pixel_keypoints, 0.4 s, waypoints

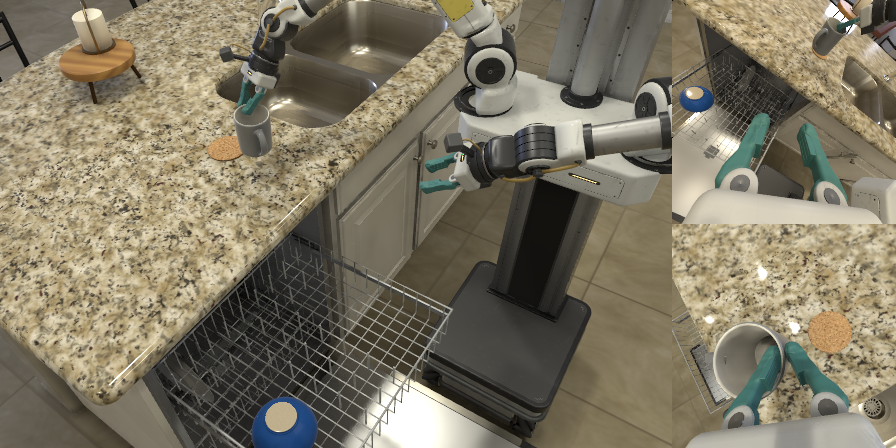R -202 -260 1224, -44 81 39, -60 -59 55, 3. L 170 -85 981, -73 16 67, 29 -82 50, 32. Camera 1198, -5 -71 -71

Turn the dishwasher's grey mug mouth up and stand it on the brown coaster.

R406244562388316561386312558 L655404500
